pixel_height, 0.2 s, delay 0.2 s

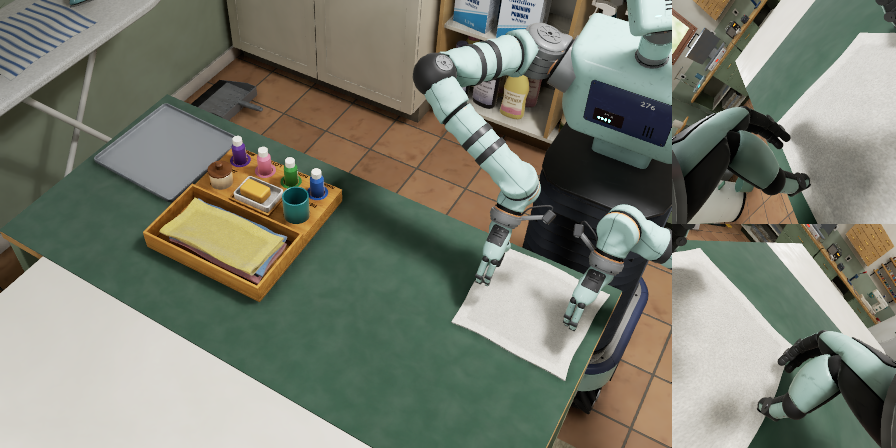R 310 1277 1011, 0 100 0, -57 0 -82, 45, tips 13 11 104, 18 68 105, 4 69 105. L 465 1277 901, 0 100 0, 57 0 82, 44, tips 12 -11 104, 18 -68 105, 4 -68 105. Base. Camera 1333, -1 74 67, 100 2 0

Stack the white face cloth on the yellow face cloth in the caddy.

R489279028500500500501t500500500i500500500m500500500 L572320028500501500501t500500500i500500500 B500500500
